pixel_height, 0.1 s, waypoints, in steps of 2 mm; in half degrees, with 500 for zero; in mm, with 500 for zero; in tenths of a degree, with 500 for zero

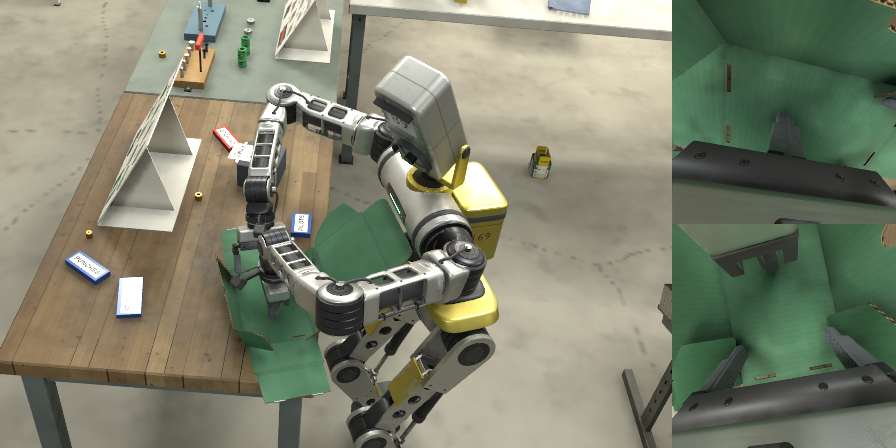R -78 1316 1354, 11 91 -41, -96 -1 -27, 109. L -51 1324 1242, 0 100 0, -27 0 96, 0. Base. Camera 2199, 5 65 76, 100 -7 0

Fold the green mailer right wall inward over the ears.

R265273441501500499501 L272312436500500500500 B501500500
